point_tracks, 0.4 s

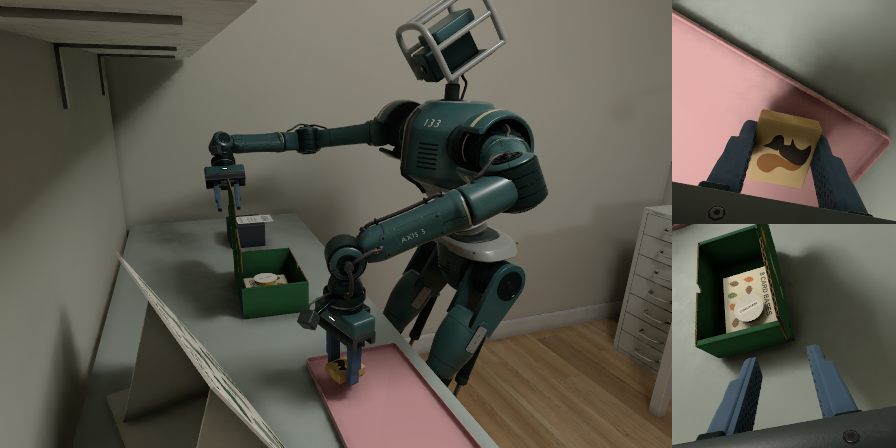R -298 -51 1298, 21 89 -42, -96 11 -25, 40. L 12 251 805, -1 95 31, -58 -26 77, 44. Base. Camera 532, 2 -95 -30
0: (223.3, 168.6, 1.347)
1: (238.9, 203.6, 1.305)
2: (217.1, 205.7, 1.290)
10: (343.1, 306.0, 0.767)
11: (331.3, 359.2, 0.830)
12: (353.3, 377.8, 0.780)
base: (0.000, 0.000, 0.000)

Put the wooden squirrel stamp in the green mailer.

0: (223.2, 168.7, 1.347)
1: (238.8, 203.7, 1.305)
2: (216.9, 205.8, 1.290)
10: (336.1, 292.5, 0.779)
11: (326.8, 346.8, 0.839)
12: (344.5, 362.5, 0.794)
